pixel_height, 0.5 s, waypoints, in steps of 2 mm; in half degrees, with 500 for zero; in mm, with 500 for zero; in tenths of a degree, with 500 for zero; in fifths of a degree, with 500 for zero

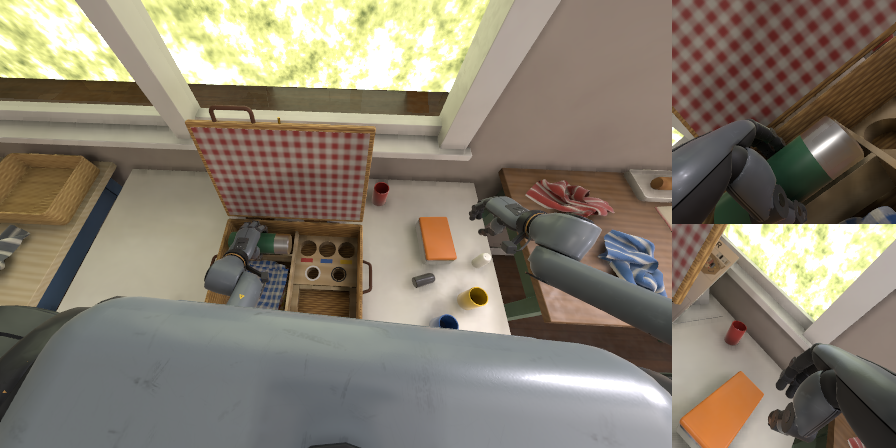R 392 606 311, -2 100 10, -19 -10 98, 26, tips 16 25 124, 25 68 124, 6 68 125, -13 40 66. L -244 746 312, 2 96 29, -5 29 -96, 63, tips 17 -7 124, 27 -87 125, 6 -87 124, -16 -87 121. Base. Head 6 63. Camera 1600, 0 89 45, 100 0 0

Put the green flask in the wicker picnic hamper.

R479223497500500500499t500501500i500499500m500500500r500500500 L259244426500500500516t500506500i501491500m500490500r499490500 B500500500
